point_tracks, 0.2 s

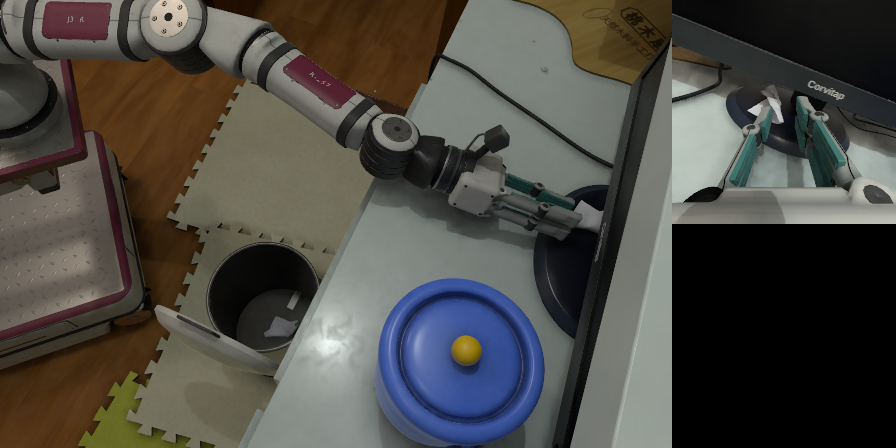R 301 -16 697, 93 36 -1, -27 68 -69, 30. Camera 1429, -1 -44 -90
0: (475.1, 179.3, 0.698)
1: (557.8, 199.3, 0.714)
2: (558.9, 224.0, 0.680)

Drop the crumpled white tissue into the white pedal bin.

0: (477.6, 181.4, 0.699)
1: (559.5, 202.6, 0.716)
2: (562.2, 223.6, 0.682)
